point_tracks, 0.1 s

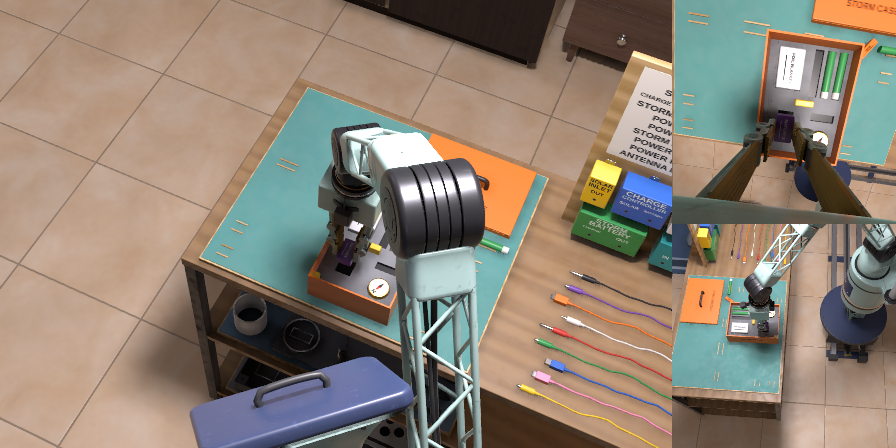R 26 47 1968, -4 54 84, 92 36 -18, 33. Base. Camera 2612, 4 -54 -84
0: (350.6, 214.1, 1.867)
1: (335.9, 241.0, 1.973)
2: (359.0, 250.1, 1.963)
base: (0.000, 0.000, 0.000)

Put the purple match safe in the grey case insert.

0: (350.6, 214.8, 1.868)
1: (337.9, 242.5, 1.973)
2: (357.4, 250.2, 1.965)
